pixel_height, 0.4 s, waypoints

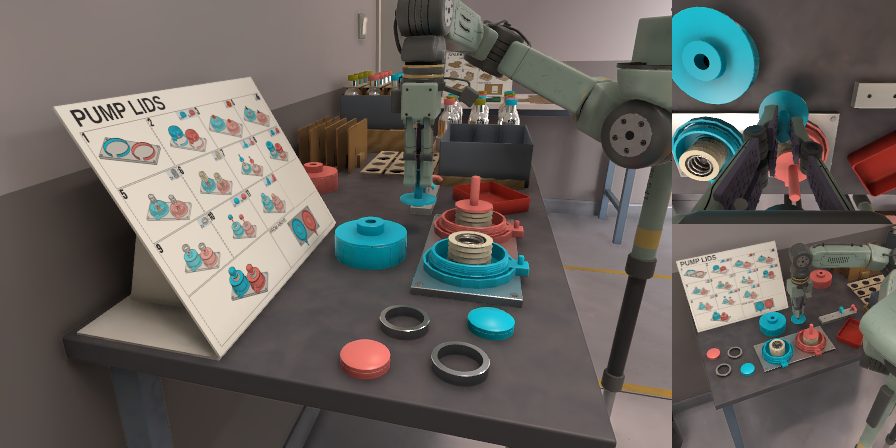R 132 204 770, 0 100 0, 30 0 96, 11. Base. Camera 315, -1 35 94, 100 2 0

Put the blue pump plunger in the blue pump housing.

R460175139500500500496 B500500500
